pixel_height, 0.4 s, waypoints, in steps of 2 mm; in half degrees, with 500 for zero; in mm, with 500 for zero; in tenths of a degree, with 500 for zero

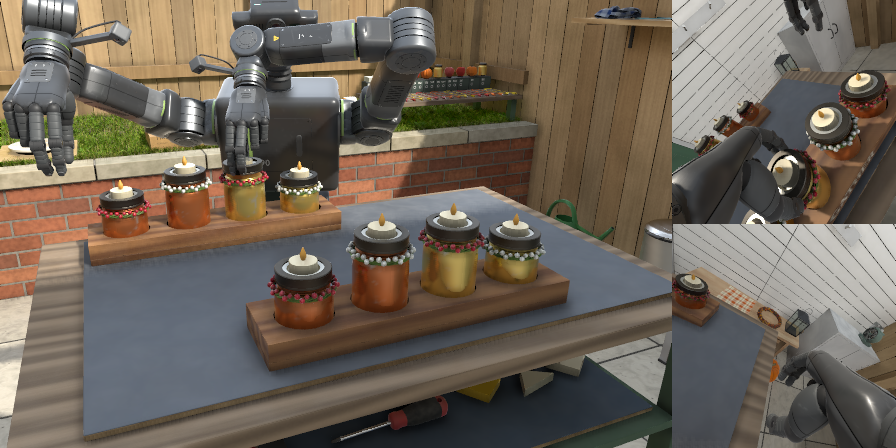R -393 212 803, 0 100 -2, 14 -2 -99, 48, tips 15 15 124, 24 79 126, 7 78 125, -10 40 66, -21 39 59. L -177 280 1047, 0 100 -2, -1 2 100, 66, tips 14 -6 125, 24 -87 126, 7 -88 125, -10 -43 56, -22 -42 51. Base. Camera 1290, 0 36 93, 100 0 0

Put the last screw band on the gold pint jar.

R059159539500499500501t500500500i500500500m500500500r500500500l500500500 L241164502500598500485t504466495i499517499m500517497r501501500l501501500 B500500500
